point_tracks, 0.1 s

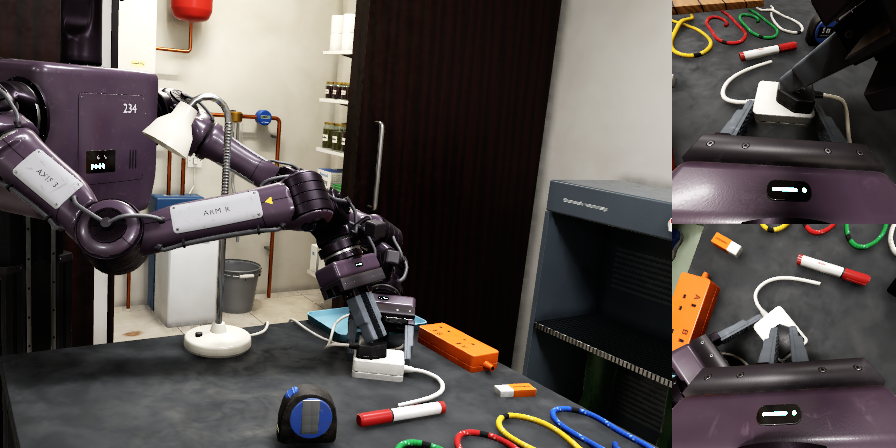R 59 171 1051, 37 91 -17, -62 11 -78, 14. L 69 212 1080, -11 61 -79, -99 -10 6, 80. Camera 429, 8 -98 -19
0: (344.2, 261.1, 1.072)
1: (378.9, 328.9, 1.064)
2: (366.3, 333.9, 1.037)
10: (381.7, 301.8, 1.175)
11: (347.1, 350.3, 1.083)
12: (408.5, 357.0, 1.077)

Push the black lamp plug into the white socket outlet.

0: (344.0, 271.1, 1.074)
1: (377.1, 339.3, 1.068)
2: (364.5, 344.6, 1.041)
10: (381.6, 302.6, 1.175)
11: (349.6, 351.4, 1.084)
12: (404.9, 357.7, 1.078)
